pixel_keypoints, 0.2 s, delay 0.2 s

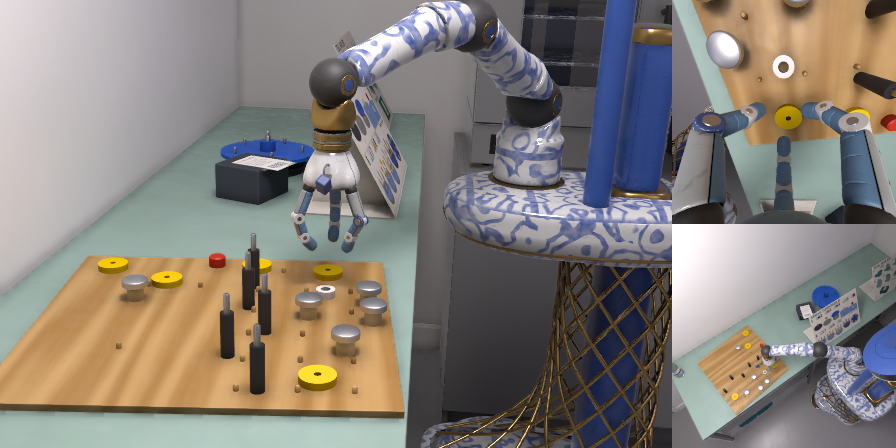R -9 25 1327, -2 95 31, -79 -20 57, 47, tips 0 -32 147, 27 15 147, -27 16 147. Base. Camera 530, 2 -95 -32

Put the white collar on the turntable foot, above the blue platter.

R495413500t500500500i500500500m500501500 B499547500
